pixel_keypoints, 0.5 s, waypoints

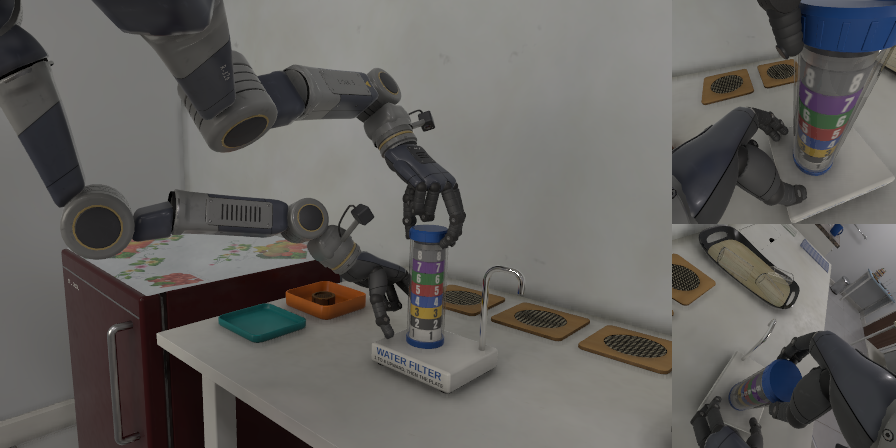R 143 16 846, -1 98 20, 66 16 -73, 50, tips 10 14 124, 25 79 125, 6 81 126, -10 43 56, -22 42 51. L 114 161 905, 37 90 -22, -73 13 -67, 72, tips 15 -3 124, 24 -90 126, 6 -88 125, -10 -40 66, -22 -39 60. Base. Camera 388, 1 -98 -19

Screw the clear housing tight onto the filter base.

R596397498573507503614521492t500492500i500507500m500507500r500499501l500500500 L541551501548663497586642501t500501500i500500500m498491501r500500500l501500499 B500500500
